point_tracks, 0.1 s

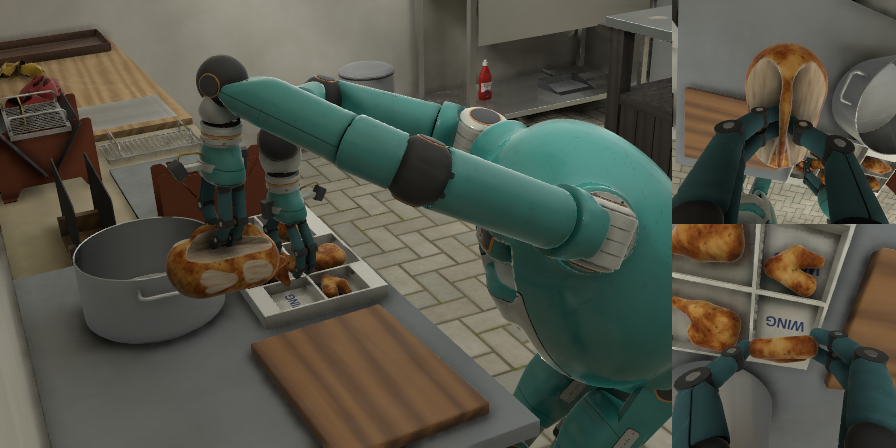R -83 69 1559, 6 90 43, 60 31 -74, 63, tips 0 -44 145, 12 36 146, -12 37 146. L -174 18 1277, -7 92 39, -61 -35 71, 0, tips 0 6 144, 12 -6 146, -12 -9 146. Base. Camera 804, -6 -91 -42
0: (283.8, 200.3, 1.508)
1: (276.9, 253.2, 1.590)
2: (302.4, 268.8, 1.528)
3: (0.000, -0.044, 0.145)
4: (0.012, 0.036, 0.146)
5: (-0.012, 0.037, 0.146)
10: (219.6, 158.6, 1.230)
11: (214.4, 232.8, 1.284)
12: (221.4, 237.6, 1.270)
13: (0.000, 0.006, 0.144)
14: (0.012, -0.006, 0.146)
15: (-0.012, -0.009, 0.146)
base: (0.000, 0.000, 0.000)

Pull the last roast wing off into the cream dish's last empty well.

0: (284.1, 200.4, 1.508)
1: (279.4, 254.6, 1.584)
2: (300.3, 267.5, 1.534)
3: (0.000, -0.011, 0.137)
4: (0.012, 0.009, 0.139)
5: (-0.012, 0.009, 0.139)
10: (219.9, 157.7, 1.229)
11: (214.8, 232.0, 1.283)
12: (221.7, 236.8, 1.269)
13: (0.000, -0.020, 0.127)
14: (0.012, 0.016, 0.133)
15: (-0.012, 0.014, 0.134)
